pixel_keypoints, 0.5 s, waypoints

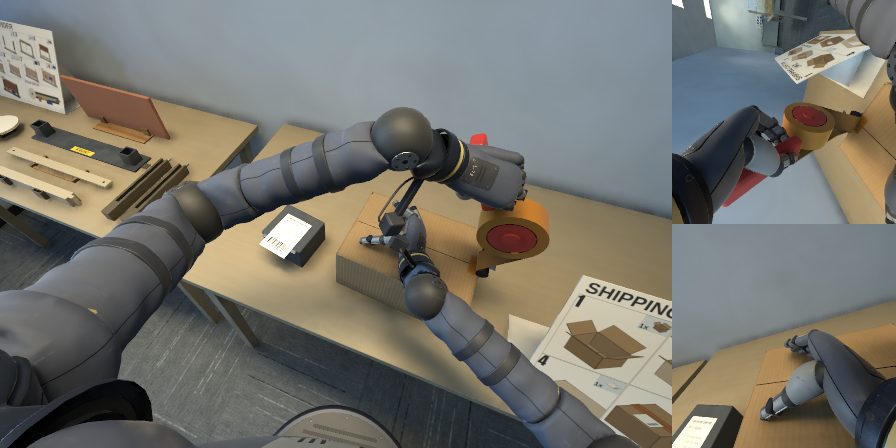R 103 -2 683, -56 -20 81, 68 -67 30, 96, tips 17 -13 123, 21 105 125, 4 107 126, -13 108 121, -24 101 103. L 246 -46 495, 45 1 89, -83 -36 42, 16, tips 18 -30 125, 19 -63 126, 3 -58 125, -12 -52 121, -27 -55 109. Base. Head 12 53. Camera 695, 0 -61 -79

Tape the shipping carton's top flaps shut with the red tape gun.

R585522523529529522559481520t478505498i500501499m500500500r498493501l494490504 L640439519636451509650456522t491463482i501530486m501507497r500502499l500500500 B500500500
